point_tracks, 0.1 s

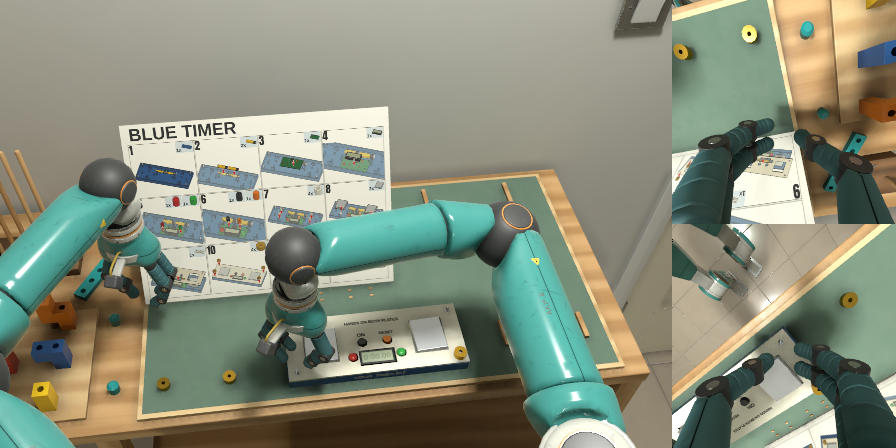R -57 195 1056, -2 66 75, -88 -36 30, 21, tips 0 -19 146, 12 19 147, -12 18 146. L -299 106 1106, 1 67 74, -99 -10 10, 21, tips 0 20 146, 12 -19 147, -12 -18 147. Base. Camera 985, 1 -67 -74
0: (295.0, 307.2, 0.967)
1: (308.9, 359.1, 1.050)
2: (285.1, 347.6, 1.062)
3: (0.000, -0.019, 0.146)
4: (0.012, 0.019, 0.147)
5: (-0.012, 0.018, 0.146)
10: (126.6, 240.6, 1.017)
11: (131.1, 289.5, 1.108)
12: (156.3, 292.3, 1.104)
13: (0.000, 0.020, 0.146)
14: (0.012, -0.019, 0.147)
15: (-0.012, -0.018, 0.147)
base: (0.000, 0.000, 0.000)

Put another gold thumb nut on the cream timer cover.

0: (252.0, 309.5, 0.965)
1: (270.2, 358.1, 1.052)
2: (242.9, 354.5, 1.055)
5: (-0.012, 0.019, 0.147)
10: (96.1, 236.8, 1.015)
11: (102.2, 286.9, 1.104)
12: (128.3, 287.3, 1.104)
13: (0.000, 0.019, 0.146)
14: (0.012, -0.018, 0.147)
15: (-0.012, -0.019, 0.147)
